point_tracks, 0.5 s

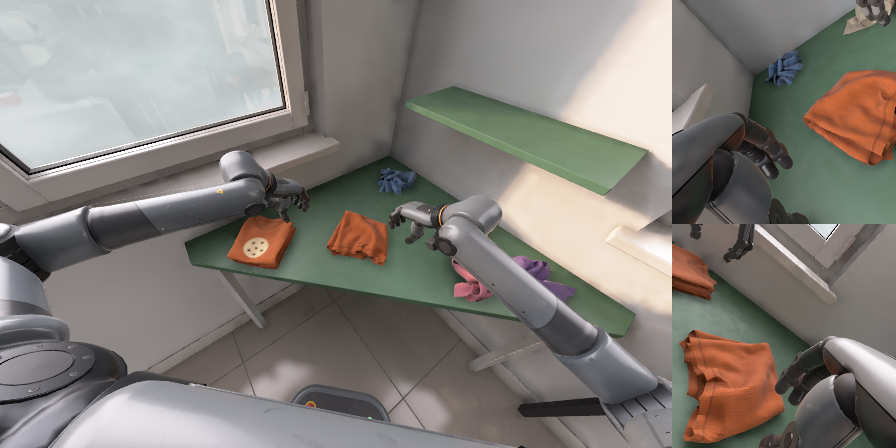R 190 22 643, -9 55 83, -51 -74 43, 42, tips 17 18 124, 26 76 124, 6 76 124, -15 76 121. L -123 -35 665, 0 66 75, -62 59 -52, 46, tips 17 -16 124, 26 -78 125, 6 -79 124, -15 -78 121. Base. Head 9 49. Camera 1410, 0 -66 -75
0: (417.6, 205.1, 0.543)
1: (408.1, 239.0, 0.630)
2: (394.3, 222.8, 0.656)
3: (0.017, 0.018, 0.124)
4: (0.026, 0.076, 0.124)
5: (0.006, 0.076, 0.124)
6: (-0.015, 0.076, 0.121)
10: (287.3, 178.8, 0.574)
11: (285.5, 217.8, 0.648)
12: (301.5, 205.3, 0.682)
13: (0.017, -0.016, 0.124)
14: (0.026, -0.078, 0.125)
15: (0.006, -0.079, 0.124)
16: (-0.015, -0.078, 0.121)
base: (0.000, 0.000, 0.000)
head: (0.150, 0.852)

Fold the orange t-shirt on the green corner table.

0: (415.7, 204.4, 0.548)
1: (406.7, 238.4, 0.634)
2: (393.0, 222.3, 0.661)
6: (-0.015, 0.077, 0.121)
10: (286.4, 178.9, 0.579)
11: (284.8, 217.8, 0.652)
12: (300.8, 205.3, 0.686)
13: (0.017, -0.015, 0.124)
14: (0.027, -0.078, 0.125)
15: (0.006, -0.078, 0.124)
base: (0.053, 0.005, 0.205)
